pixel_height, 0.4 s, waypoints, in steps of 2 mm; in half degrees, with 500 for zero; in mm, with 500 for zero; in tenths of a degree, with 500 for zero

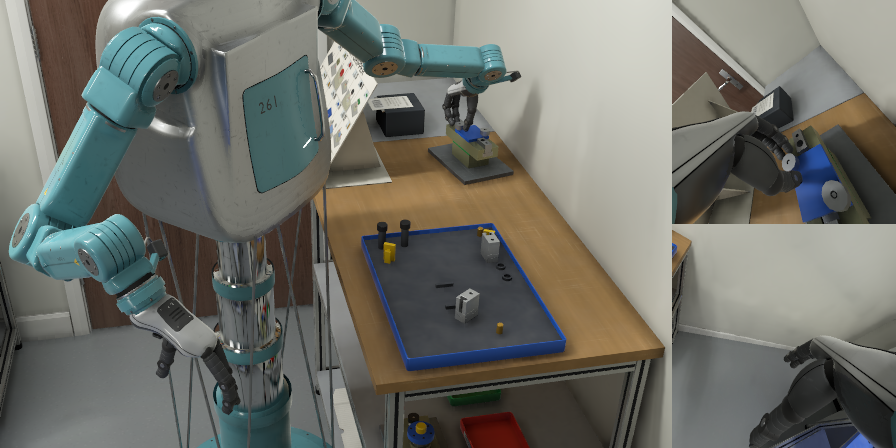R -196 795 892, 0 100 0, 86 0 -51, 96, tips 15 -12 123, 21 106 124, 4 106 125. L 306 929 2016, 0 100 0, 54 0 -84, 28, tips 15 -26 124, 24 -68 125, 6 -68 125. Base. Camera 1888, 0 52 85, 100 1 0

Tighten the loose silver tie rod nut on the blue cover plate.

R196384547 L460122479500518500490t500495500i500506500m500502499 B500500500
